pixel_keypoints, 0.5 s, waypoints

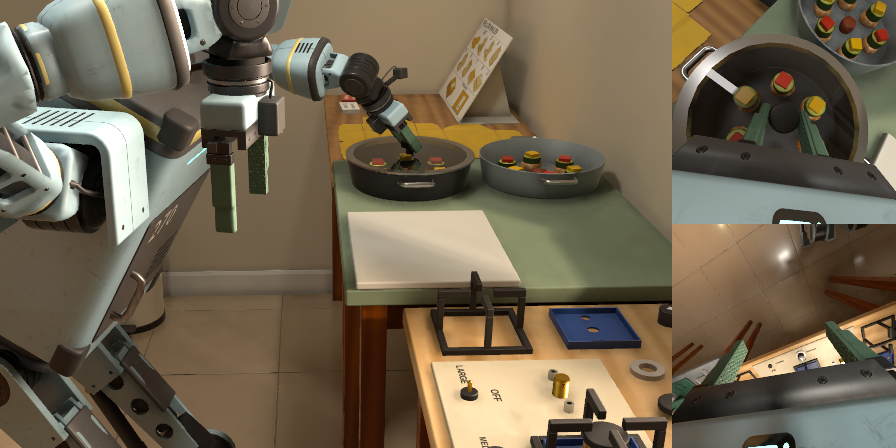R -100 -25 938, 0 93 36, 19 -36 91, 110. L 163 -177 1925, 55 63 55, 46 33 -83, 39. Base. Camera 629, 0 -93 -36

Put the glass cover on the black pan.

R402299500 L544326500582389496563375505 B500500500
